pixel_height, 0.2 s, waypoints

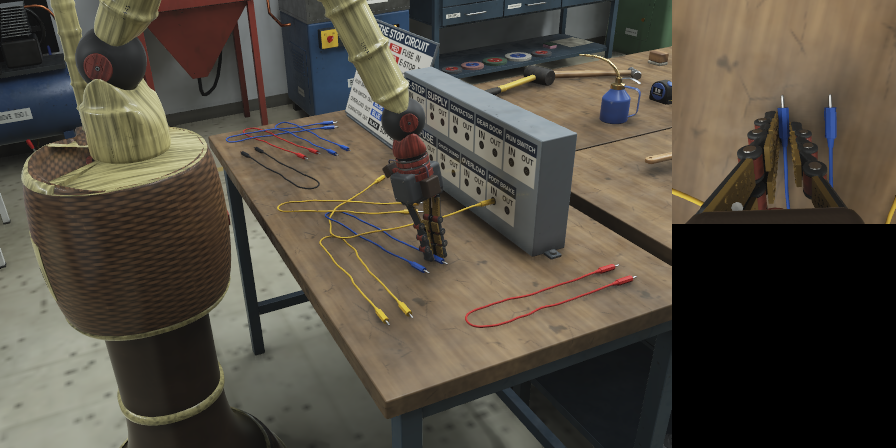R 149 694 1152, 18 98 -10, -79 8 -61, 11. Base. Camera 716, -3 47 88, 100 7 0

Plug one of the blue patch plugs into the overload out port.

R430242037499499501489 B500500500
